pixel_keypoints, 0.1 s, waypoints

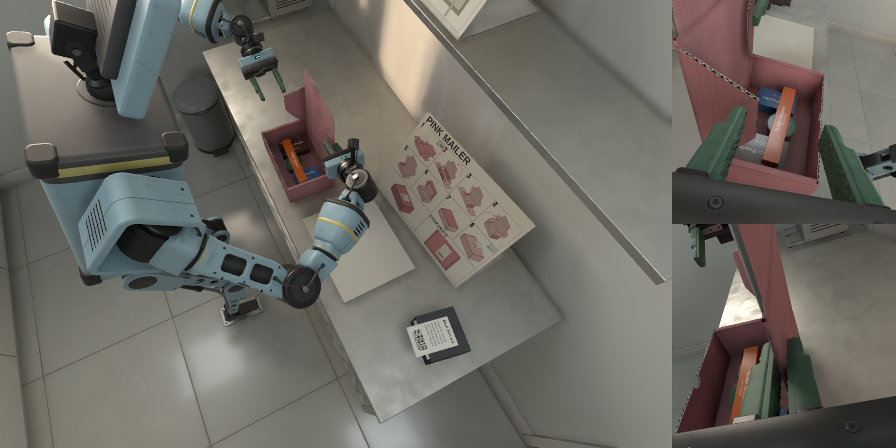R -20 -237 1105, -42 -66 62, 90 -38 21, 7. L -197 -408 1155, 44 90 2, -88 43 -20, 59. Base. Camera 1071, 0 -43 -90

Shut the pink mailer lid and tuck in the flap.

R510414500489381501495378499 L422222467427286479451272479 B500500500
